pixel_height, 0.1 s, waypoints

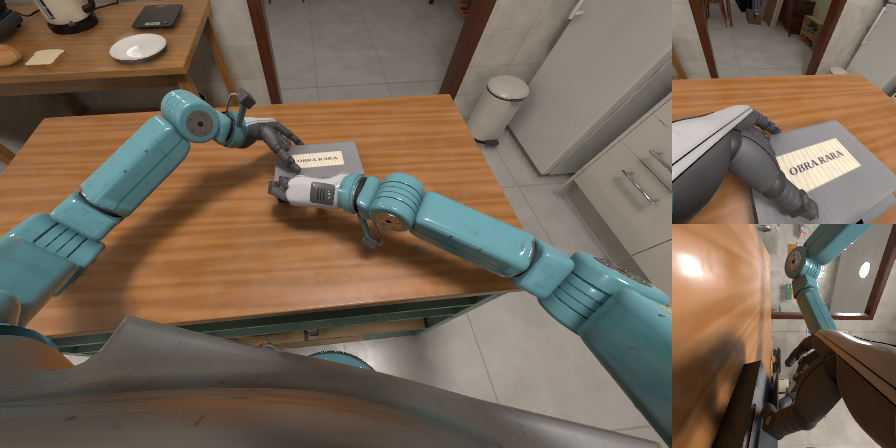R -81 402 330, -39 59 71, -91 -35 -21, 41, tips 15 9 118, 15 85 118, 6 43 74. L -86 413 429, 73 66 -18, 3 -29 -96, 71, tips 14 11 123, 15 -106 123, 6 -44 75. Base. Camera 463, 0 86 51, 100 0 0

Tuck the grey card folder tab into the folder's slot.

R295183061500499499501t501499500i500500500m500500500 L297154050501500500501t500500500i500501500m500500500 B500500500
